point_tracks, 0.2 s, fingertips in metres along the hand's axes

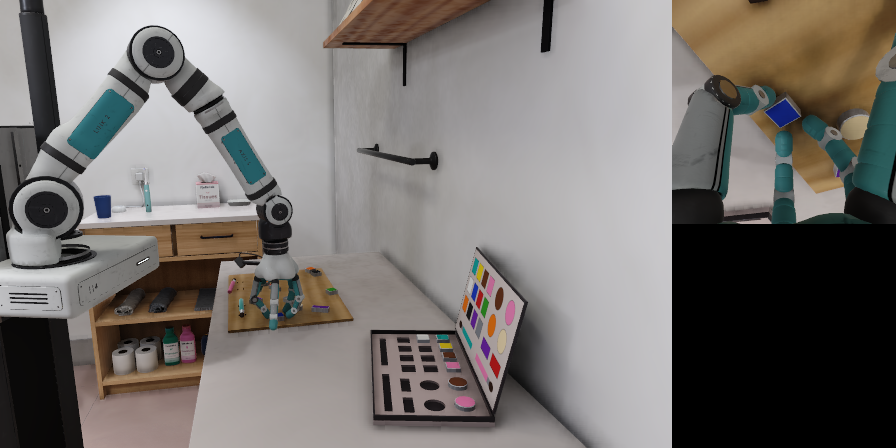R -139 212 1196, 2 98 20, 95 -8 32, 37, tips 0 -26 146, 113 -37 129, 16 21 146, -16 22 146, -111 -36 131. Base. Camera 474, -2 -98 -20
0: (275.6, 262.8, 1.172)
1: (266.1, 312.1, 1.187)
2: (289.1, 308.9, 1.205)
3 thumb: (0.000, -0.026, 0.146)
4 index: (0.113, -0.037, 0.129)
5 middle: (0.016, 0.021, 0.146)
6 ring: (-0.016, 0.022, 0.146)
7 little: (-0.111, -0.036, 0.131)
base: (0.000, 0.000, 0.000)

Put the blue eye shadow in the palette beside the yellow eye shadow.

0: (275.5, 264.2, 1.172)
1: (267.8, 313.2, 1.189)
2: (287.3, 310.4, 1.204)
3 thumb: (0.000, -0.022, 0.146)
5 middle: (0.013, 0.019, 0.146)
6 ring: (-0.013, 0.018, 0.146)
7 little: (-0.113, -0.037, 0.129)
